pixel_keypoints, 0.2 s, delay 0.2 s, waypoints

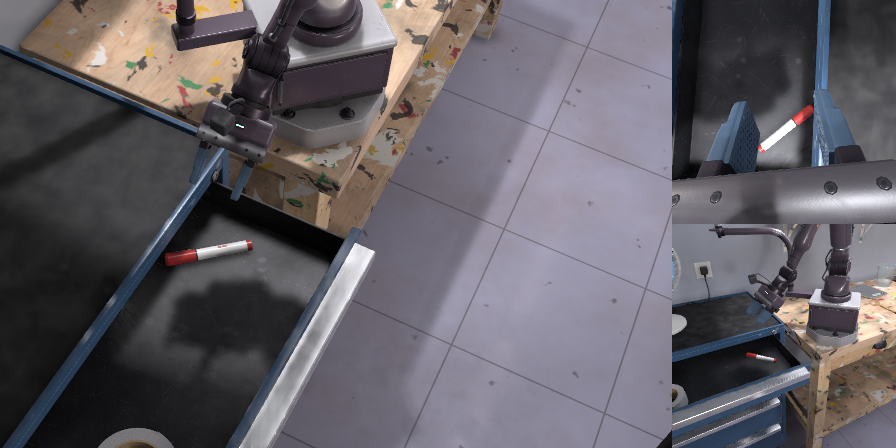R -162 -58 1347, -38 90 20, -92 -37 -10, 48. Camera 1290, 9 -58 -81

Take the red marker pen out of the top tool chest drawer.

R427342516403472513364432524
